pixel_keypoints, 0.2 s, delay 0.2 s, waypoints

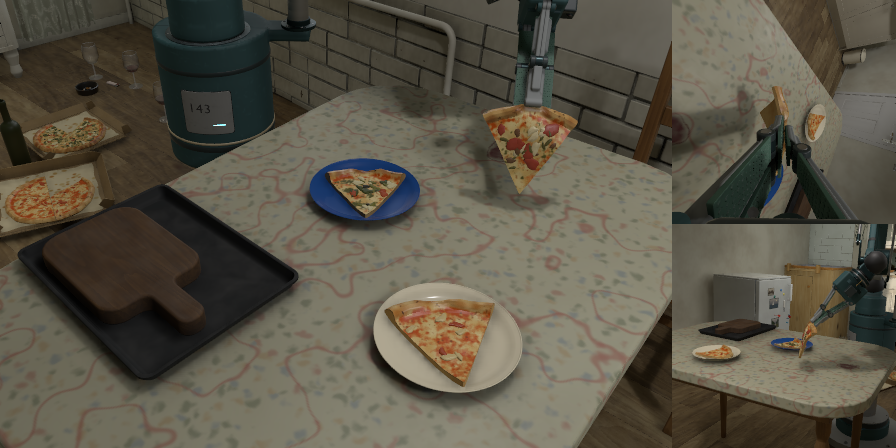R 328 -214 1043, -13 99 -9, -13 -11 -99, 2. Camera 652, 0 -80 -60

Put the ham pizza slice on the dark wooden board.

R651235413647352413650345406
